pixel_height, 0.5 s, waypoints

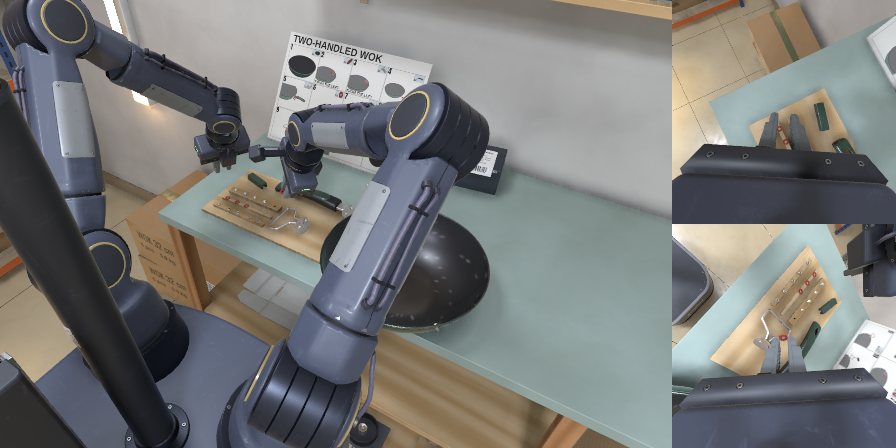R -101 615 789, -28 88 38, -26 -45 85, 11. L -267 643 915, -22 88 43, 89 0 46, 16. Base. Camera 746, 0 67 74, 100 0 0

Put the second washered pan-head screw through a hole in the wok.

R311189166488536555498 L261181079500500500500 B500500500
